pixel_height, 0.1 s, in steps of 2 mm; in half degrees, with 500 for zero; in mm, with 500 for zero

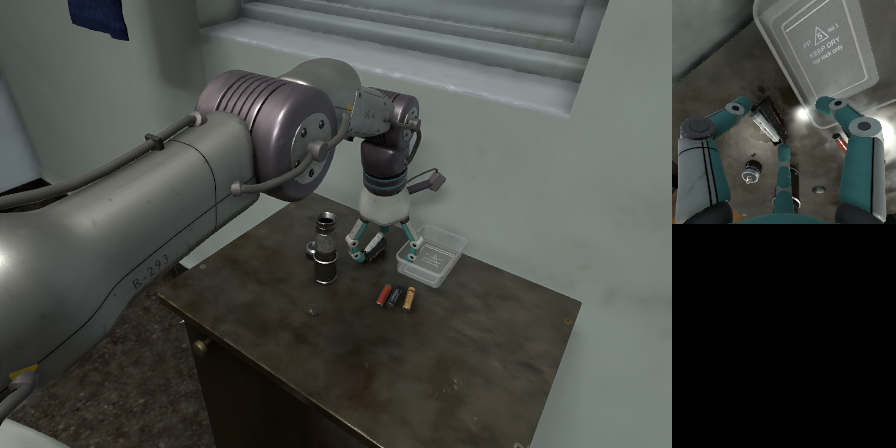R 86 432 547, 9 98 15, -9 16 -98, 70, tips 0 -42 123, 36 21 123, -36 21 123. Camera 1060, 1 58 81, 100 -2 0

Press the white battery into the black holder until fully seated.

R383247312500500500489t500503499i496497498m504497498
